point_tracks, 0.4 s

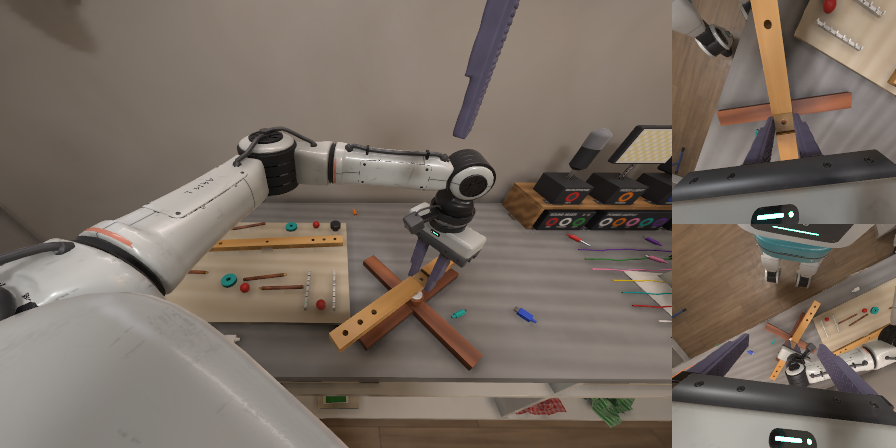R 170 -63 163, 0 76 64, -81 -37 44, 128. L 194 122 506, -1 76 65, -57 -54 62, 33. Base. Head 36 40. Camera 530, 0 -76 -64
0: (779.1, -183.2, 0.086)
1: (731.2, 161.4, 0.130)
2: (460.2, 118.8, 0.196)
10: (437.1, 239.3, 0.428)
11: (411.5, 269.4, 0.523)
12: (430.7, 285.6, 0.489)
base: (0.000, 0.000, 0.000)
head: (0.620, 0.700)

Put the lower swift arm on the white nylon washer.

0: (778.6, -183.8, 0.085)
1: (730.6, 161.3, 0.130)
2: (459.9, 118.6, 0.196)
10: (436.4, 240.3, 0.432)
11: (413.0, 271.4, 0.523)
12: (428.4, 284.6, 0.496)
